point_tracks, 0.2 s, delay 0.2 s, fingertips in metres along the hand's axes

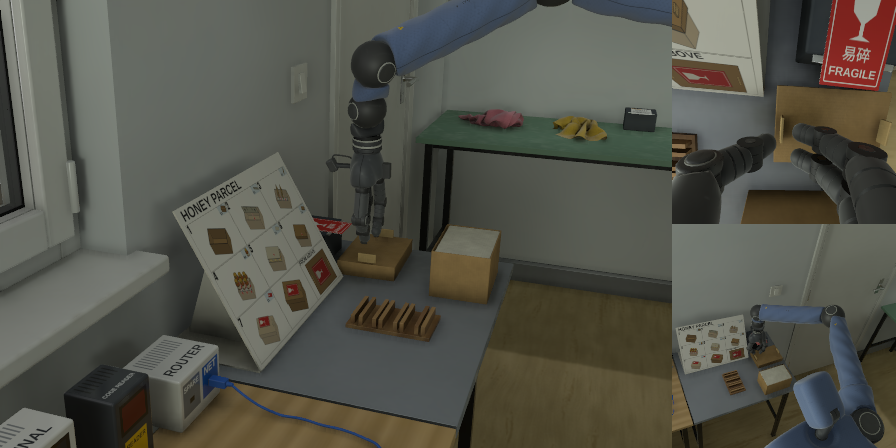R 66 13 1623, 1 92 40, 30 -38 87, 16, tips 0 -20 177, 15 18 178, -15 19 178. Base. Camera 661, 2 -94 -33
0: (366.2, 175.7, 1.576)
1: (363.8, 232.3, 1.608)
2: (368.2, 225.7, 1.639)
3 thumb: (0.000, -0.020, 0.177)
4 index: (0.015, 0.018, 0.178)
5 middle: (-0.015, 0.019, 0.178)
base: (0.000, 0.000, 0.000)

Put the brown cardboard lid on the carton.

0: (365.9, 182.3, 1.579)
1: (363.3, 238.7, 1.611)
2: (367.8, 231.9, 1.643)
4 index: (0.015, 0.019, 0.179)
